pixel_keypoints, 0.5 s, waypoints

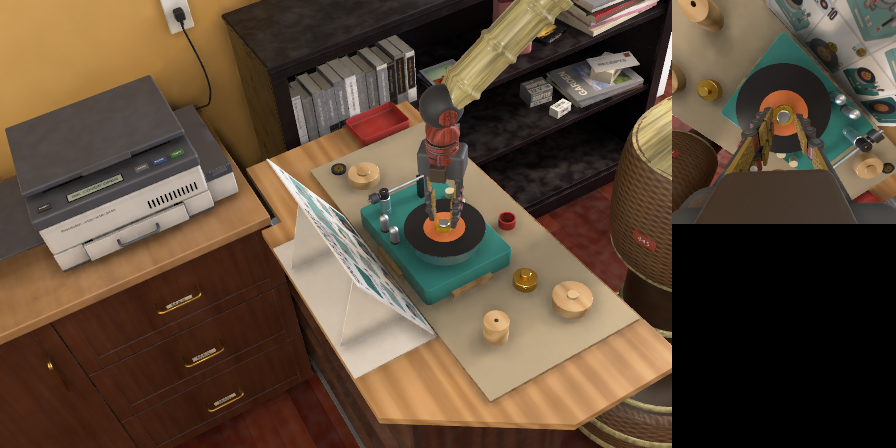R 228 -23 1482, 12 70 71, -94 -14 31, 34. Camera 1207, -13 -70 -71

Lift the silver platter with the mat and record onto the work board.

R605426505
